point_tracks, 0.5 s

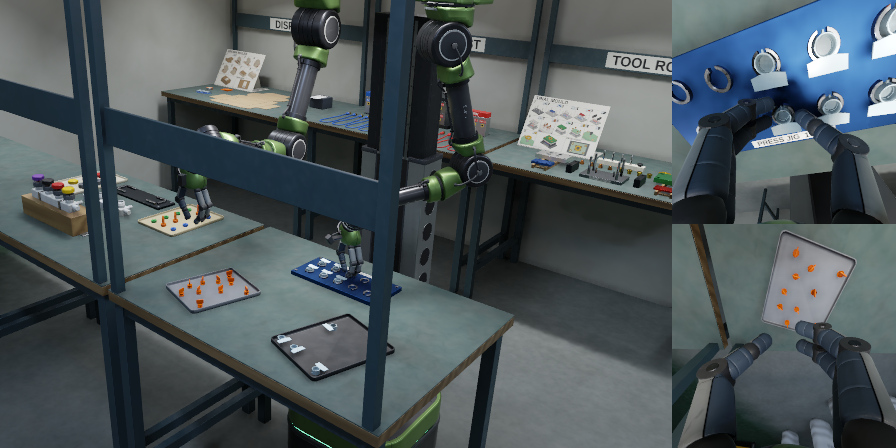R -403 -22 1841, -4 93 37, 85 23 -47, 26, tips 0 -22 145, 12 21 147, -12 21 147. L 37 140 2001, -2 95 32, -50 -29 82, 23, tips 0 21 145, 12 -19 147, -12 -20 147. Base. Camera 1727, 4 -93 -37
0: (190.7, 174.6, 1.797)
1: (186.5, 213.3, 1.852)
2: (198.6, 216.9, 1.831)
3: (0.000, -0.022, 0.145)
4: (0.012, 0.021, 0.147)
5: (-0.012, 0.021, 0.147)
10: (348.3, 231.8, 1.962)
11: (343.5, 266.2, 2.018)
12: (350.8, 271.1, 1.983)
13: (0.000, 0.021, 0.145)
14: (0.012, -0.019, 0.147)
15: (-0.012, -0.020, 0.147)
base: (0.000, 0.000, 0.000)

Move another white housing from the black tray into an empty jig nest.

0: (190.7, 174.6, 1.797)
1: (186.5, 213.3, 1.852)
2: (198.7, 216.9, 1.831)
10: (347.5, 225.8, 1.887)
11: (343.4, 262.3, 1.940)
12: (345.8, 267.4, 1.899)
14: (0.012, -0.020, 0.147)
